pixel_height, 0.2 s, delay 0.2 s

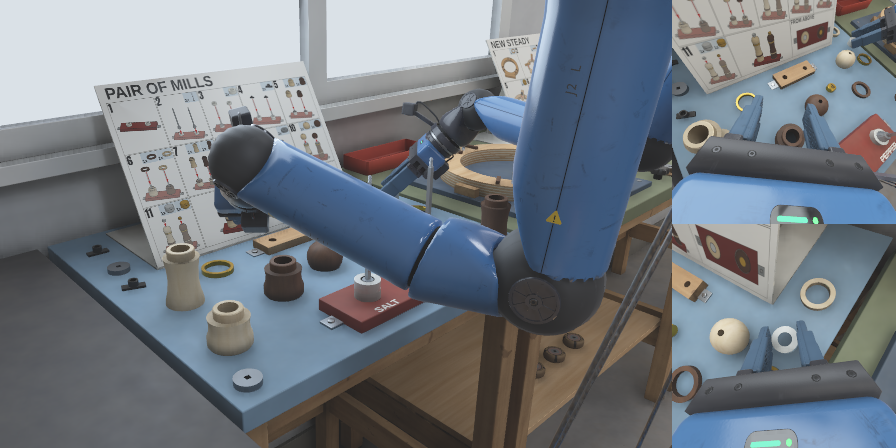R 104 397 1167, -70 71 9, 13 0 99, 36. L -103 315 819, -3 57 82, 100 1 4, 57. Base. Camera 422, 0 38 93, 100 0 0

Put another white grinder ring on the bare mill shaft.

R398172072500489500465 L261212107 B500500500
